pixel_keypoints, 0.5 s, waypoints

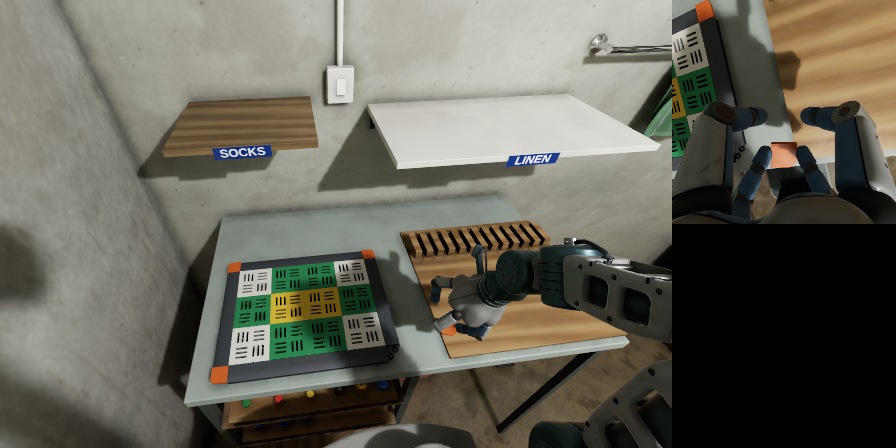R 257 203 716, -17 49 86, 58 75 -31, 58, tips 0 -41 157, 41 0 157, 0 36 159, -35 0 158. Base. Camera 1541, 0 -74 -67

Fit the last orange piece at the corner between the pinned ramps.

R594633491557636479577668499i500500500m500493498r506500498 B500500500
